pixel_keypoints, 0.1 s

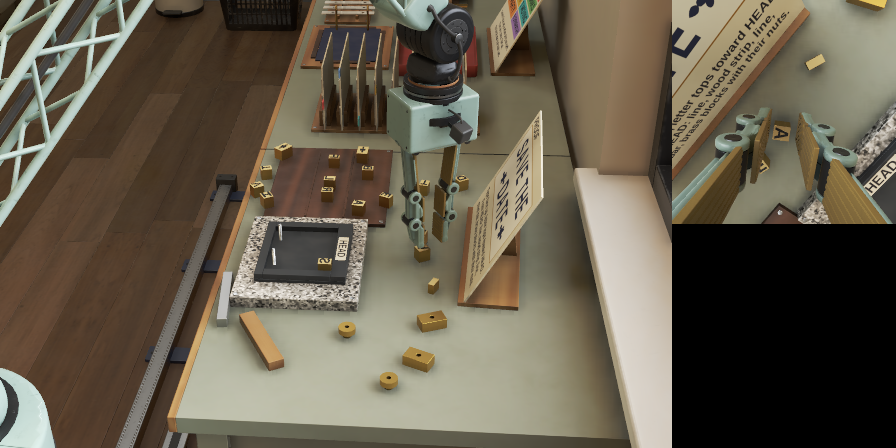R 150 6 1657, 2 86 51, -92 22 -33, 29. Base. Camera 923, -2 -86 -51

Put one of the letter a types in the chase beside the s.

R590418511601508510575519510 B500500500
